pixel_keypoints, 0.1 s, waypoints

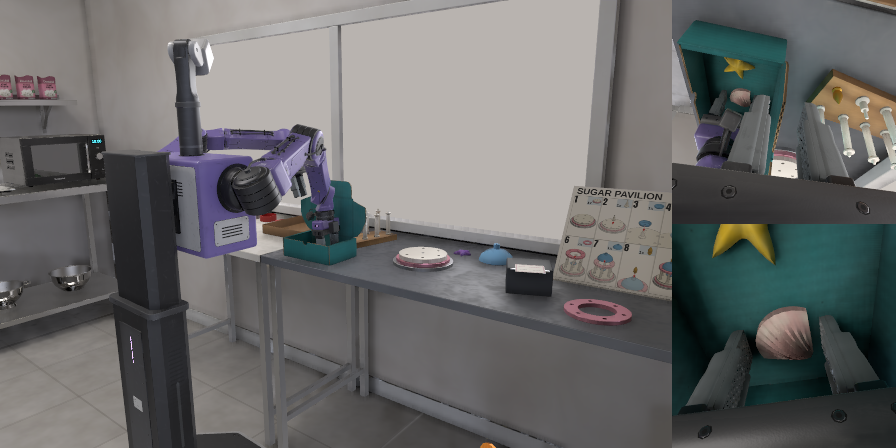R -25 104 1848, 10 98 15, 63 -18 76, 58. L -136 -115 1989, 29 96 -3, 63 -17 76, 26. Base. Camera 505, -2 -98 -21

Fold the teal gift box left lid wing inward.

R489484498485538498499531498 L454408500 B500500501
